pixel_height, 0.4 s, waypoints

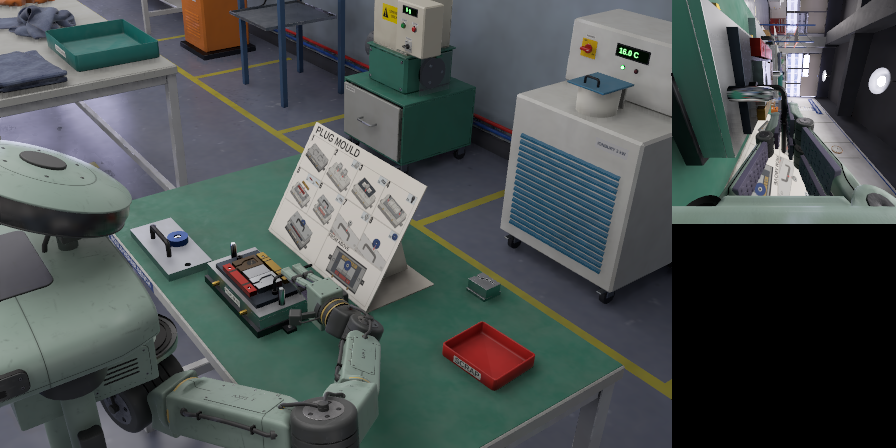R -87 885 1310, -54 0 84, 0 -100 0, 6. Base. Camera 984, 0 50 86, 100 0 0

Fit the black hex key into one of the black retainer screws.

R293276095500500500494 B500500500
